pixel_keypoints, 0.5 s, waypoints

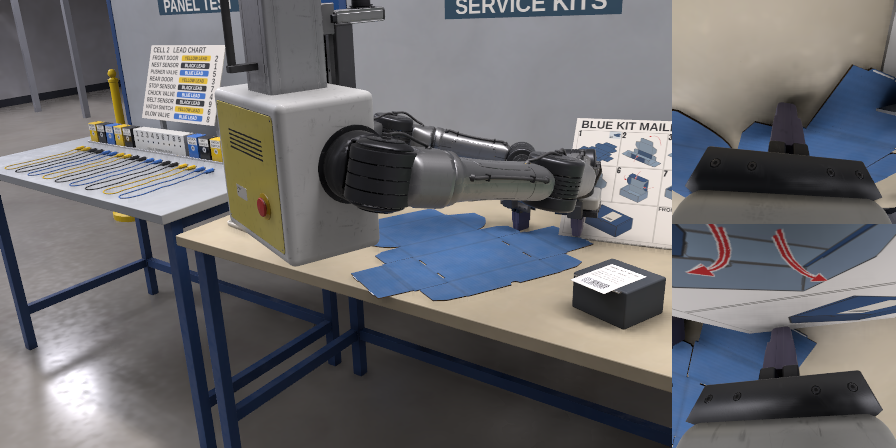R 579 9 1603, 18 83 53, 88 11 -47, 0. L 472 2 1706, 9 93 35, 50 26 -82, 0. Base. Camera 1416, -7 -94 -33

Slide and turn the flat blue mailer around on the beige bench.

R739442505733504507745506505 L681436492685506489676502493
